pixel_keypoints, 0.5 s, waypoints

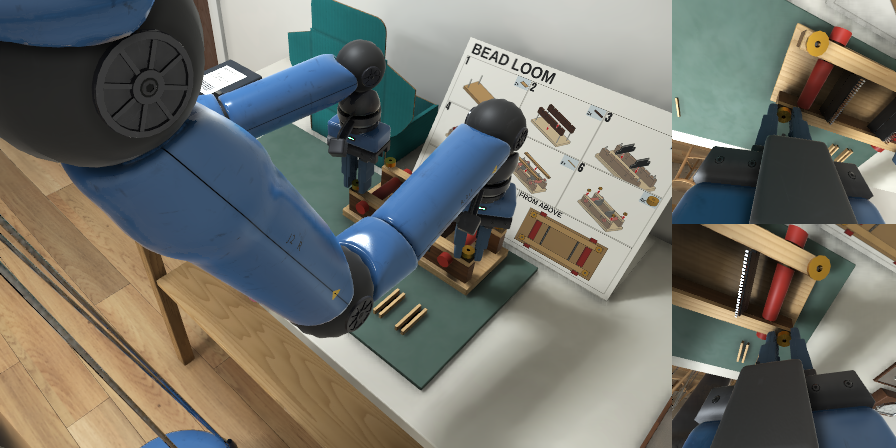R 207 38 877, 1 72 69, 98 14 -16, 20. L 38 -76 997, 1 72 69, 83 38 -41, 20. Base. Camera 734, -1 -72 -69

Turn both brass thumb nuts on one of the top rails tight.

R644446500625530501637538499 L522349500524439502517430497 B500500500
